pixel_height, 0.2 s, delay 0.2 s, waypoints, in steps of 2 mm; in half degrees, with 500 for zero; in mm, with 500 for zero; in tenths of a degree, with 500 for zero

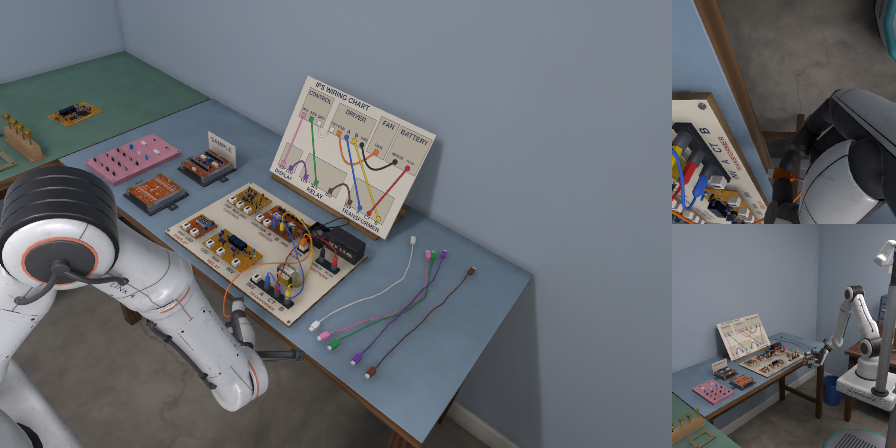R -132 869 666, -19 2 98, -15 99 -5, 0, tips 25 51 154, 26 80 156, 10 64 89, -14 61 79, -31 60 73. Base. Camera 1719, 7 66 74, 99 -11 0

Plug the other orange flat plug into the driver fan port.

R236298437493487468501t502511495i502488494m500500500r500500499l501500500 B500501500
